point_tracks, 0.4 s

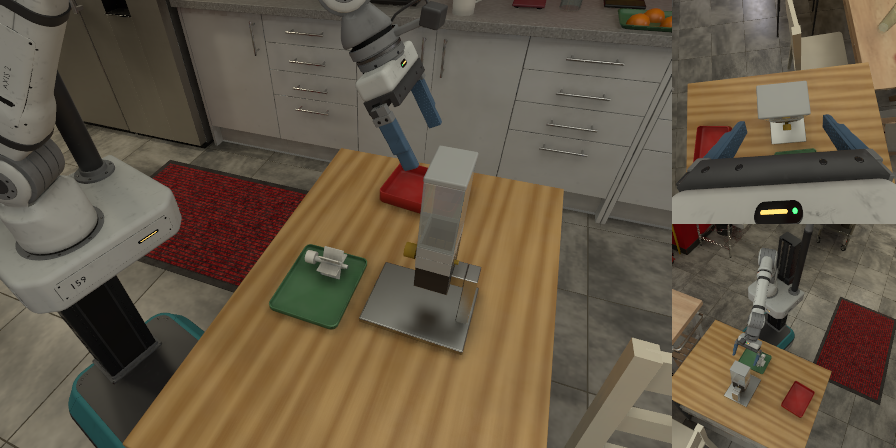R 121 -122 615, 50 76 41, -42 63 -66, 110. Camera 707, -5 -74 -67
0: (382.3, 59.9, 0.566)
1: (432.4, 116.3, 0.658)
2: (406.2, 161.8, 0.572)

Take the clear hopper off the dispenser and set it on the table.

0: (393.4, 72.5, 0.570)
1: (441.3, 126.5, 0.663)
2: (417.5, 173.3, 0.577)
